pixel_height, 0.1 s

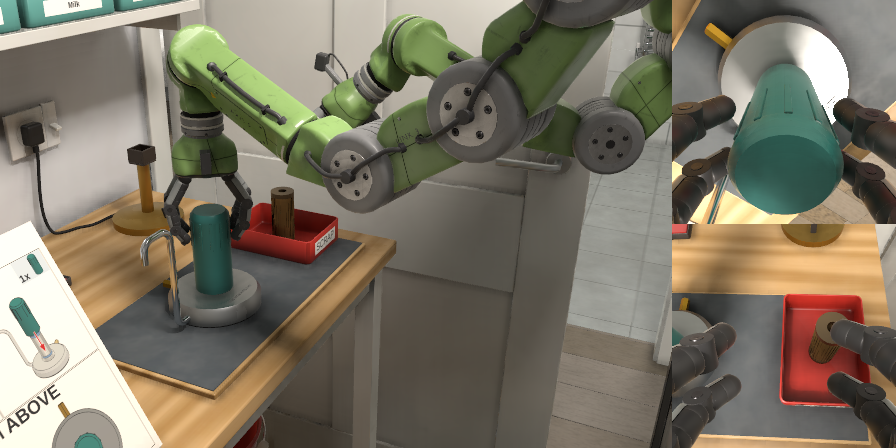R -50 367 1116, -66 71 26, 38 0 93, 56, tips 18 -36 147, 18 36 147, -18 36 146, -18 -37 146. L -186 449 977, 0 100 0, 98 0 21, 58, tips 19 37 147, 18 -37 147, -18 -37 147, -18 37 146. Base. Camera 592, 0 41 91, 100 -1 0

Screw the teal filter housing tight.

R303146225500500500501i500500500m500500500r500499500 L209227142500500500492t500495500i500505500m500505500r500495500 B500500500
